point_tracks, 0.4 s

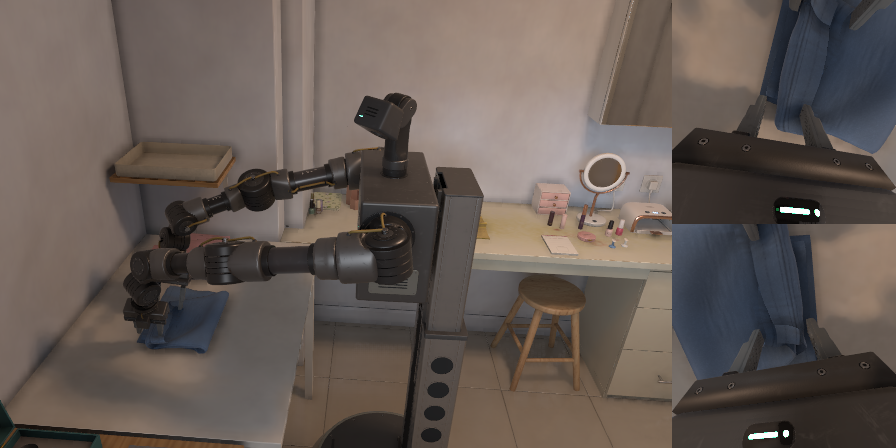R -513 245 1650, -15 97 21, -99 -13 -8, 61. L -533 303 1541, -15 67 73, 99 12 9, 48. Base. Camera 1062, 3 -89 -46
0: (171.3, 265.6, 1.625)
1: (181.3, 304.4, 1.653)
2: (154.5, 301.2, 1.646)
10: (144.7, 305.3, 1.453)
11: (161.2, 330.0, 1.544)
12: (136.9, 327.5, 1.537)
base: (0.000, 0.000, 0.000)

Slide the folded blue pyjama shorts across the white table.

0: (171.4, 265.8, 1.618)
1: (189.1, 305.5, 1.652)
2: (146.5, 299.4, 1.643)
10: (147.5, 302.2, 1.459)
11: (174.0, 329.8, 1.548)
12: (128.2, 323.9, 1.539)
